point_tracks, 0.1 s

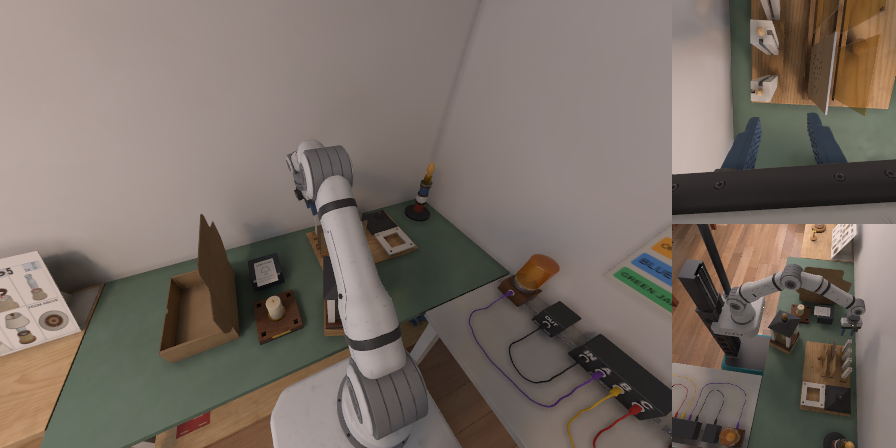R -103 -65 948, 13 68 72, 51 58 -64, 46. Base. Camera 799, 0 -74 -67
0: (304.2, 184.8, 0.862)
1: (307.4, 203.6, 0.969)
2: (314.1, 211.9, 0.927)
base: (0.000, 0.000, 0.000)

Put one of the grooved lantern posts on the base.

0: (306.7, 180.1, 0.882)
1: (310.2, 199.0, 0.989)
2: (315.4, 207.4, 0.945)
